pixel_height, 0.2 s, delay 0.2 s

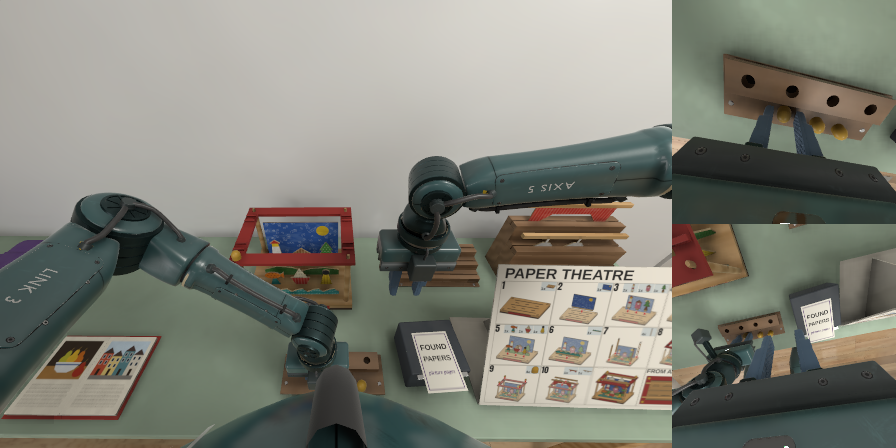R 122 383 267, 0 100 0, 100 0 0, 30. L -33 599 191, 0 100 0, 100 0 0, 29. Base. Head 0 41. Camera 626, 0 66 75, 100 0 0

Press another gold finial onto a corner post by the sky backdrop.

R404286243 L319378022500500500500 B500500500
